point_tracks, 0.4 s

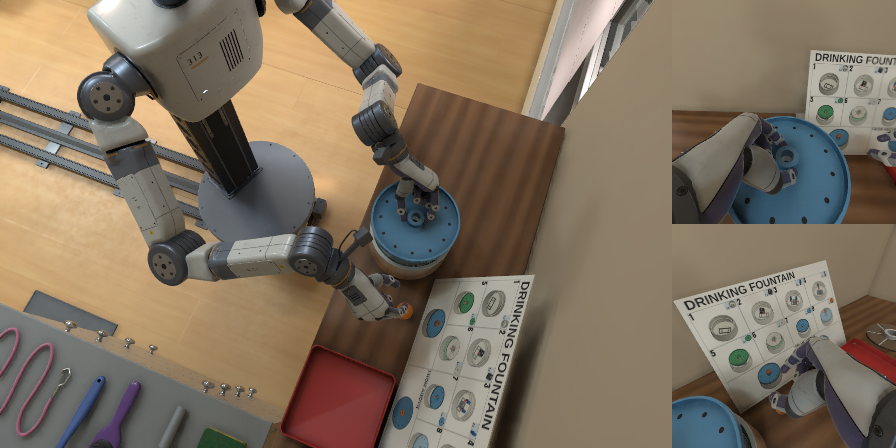R 127 145 1012, 66 5 75, 32 89 -33, 19, tips 16 23 124, 15 70 126, 6 43 74, -10 40 66, -22 39 60. L 171 -15 1069, -4 86 51, -99 -9 7, 18, tips 15 -24 124, 15 -69 125, 7 -45 63, -10 -43 56, -22 -42 51. Base. Camera 1177, -4 -34 -94
0: (361.0, 298.6, 0.922)
1: (394.3, 285.7, 1.019)
2: (401.1, 303.6, 1.006)
3: (0.016, 0.023, 0.124)
4: (0.015, 0.070, 0.126)
5: (0.006, 0.043, 0.074)
6: (-0.010, 0.040, 0.066)
7: (-0.022, 0.039, 0.060)
10: (422.2, 164.4, 1.007)
11: (406.0, 215.2, 1.070)
12: (423.9, 216.7, 1.067)
13: (0.015, -0.024, 0.124)
14: (0.015, -0.069, 0.125)
15: (0.007, -0.045, 0.063)
16: (-0.010, -0.043, 0.056)
17: (-0.022, -0.042, 0.051)
base: (0.000, 0.000, 0.000)

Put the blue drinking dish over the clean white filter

0: (361.0, 298.5, 0.922)
1: (394.3, 285.7, 1.019)
2: (401.1, 303.5, 1.006)
3: (0.016, 0.022, 0.124)
4: (0.015, 0.070, 0.125)
6: (-0.010, 0.040, 0.065)
7: (-0.021, 0.039, 0.059)
10: (420.8, 167.1, 1.019)
11: (408.7, 217.7, 1.081)
12: (419.5, 218.6, 1.079)
13: (0.017, -0.040, 0.120)
14: (0.017, -0.054, 0.121)
17: (-0.021, -0.041, 0.051)
